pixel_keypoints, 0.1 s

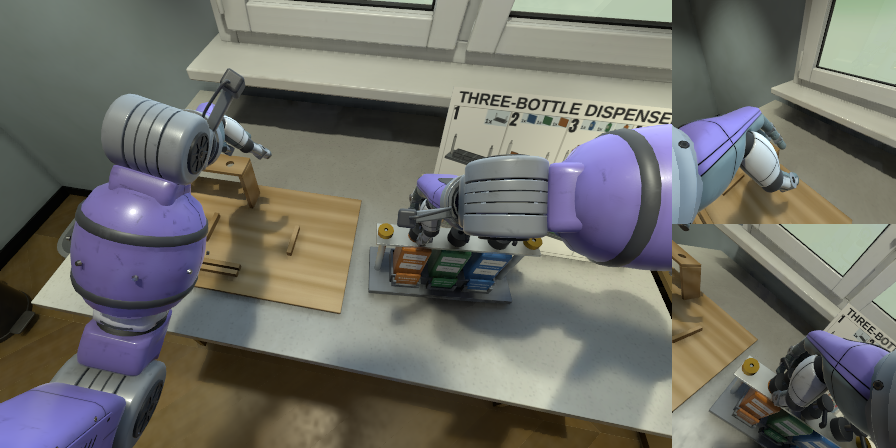R 136 7 501, -2 59 81, 3 -81 59, 25, tips 15 27 125, 24 66 125, 6 67 125, -10 42 57. L -133 -130 502, 47 11 88, 67 60 -43, 26, tips 15 -19 124, 15 -76 126, 6 -44 74, -10 -41 66. Base. Head 3 54. Camera 574, 0 -58 -81

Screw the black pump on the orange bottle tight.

R604426501580515513586495491t502516496i499493498m499491497r500499501 L352331500426390498408367502t500500500i500500500m500500500r500500499 B500500500 E500499
